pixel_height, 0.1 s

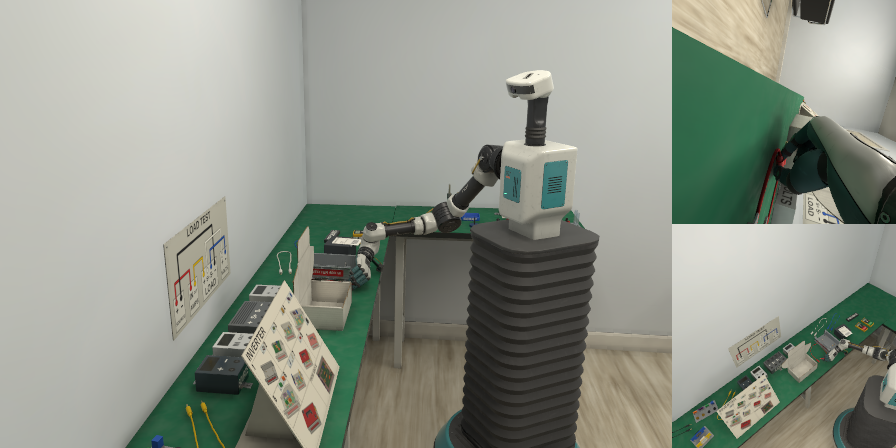R 32 910 2133, -74 54 -39, 44 -5 -90, 0, tips 14 37 124, 15 60 127, 7 43 72, -10 41 64, -21 39 58. Base. Camera 920, 0 30 96, 100 1 0

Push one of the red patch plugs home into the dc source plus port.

R347287007501500500500t502506498i502488497m500500497r500500497l500500498 B500500500
